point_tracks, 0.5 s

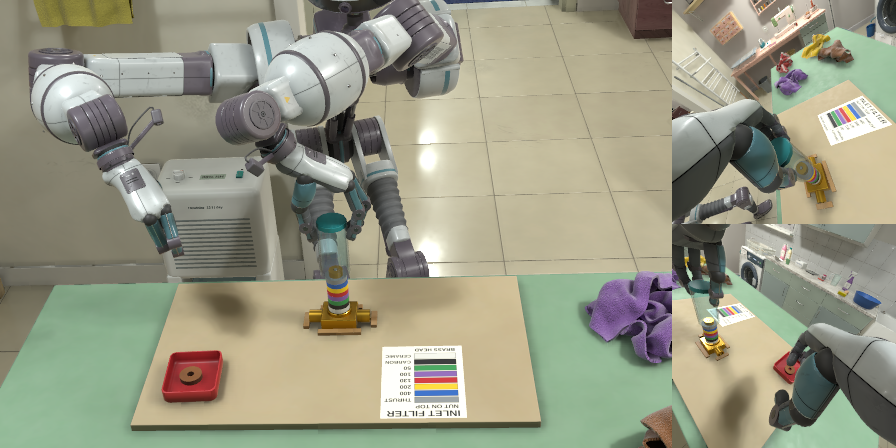R -290 38 1651, 29 76 58, 37 47 -80, 30, tips 24 24 133, 25 93 135, 8 54 93. L -10 9 1616, 7 83 55, -99 13 -6, 46, tips 22 -26 153, 34 -92 154, 9 -93 154. Camera 1103, -8 -84 -54
0: (145.2, 191.6, 1.581)
1: (169.4, 237.3, 1.671)
2: (175.8, 250.9, 1.631)
3: (0.024, 0.024, 0.133)
4: (0.025, 0.093, 0.135)
5: (0.008, 0.054, 0.093)
10: (324.0, 168.9, 1.550)
11: (310.9, 230.9, 1.614)
12: (348.2, 226.0, 1.618)
13: (0.022, -0.026, 0.153)
14: (0.034, -0.092, 0.154)
15: (0.009, -0.093, 0.154)

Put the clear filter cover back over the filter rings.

0: (145.3, 191.6, 1.581)
1: (169.4, 237.2, 1.671)
2: (175.9, 250.9, 1.631)
5: (0.008, 0.054, 0.092)
10: (324.3, 173.7, 1.555)
11: (315.4, 234.7, 1.619)
12: (344.2, 231.0, 1.622)
13: (0.023, -0.044, 0.150)
14: (0.033, -0.083, 0.154)
15: (0.009, -0.085, 0.153)
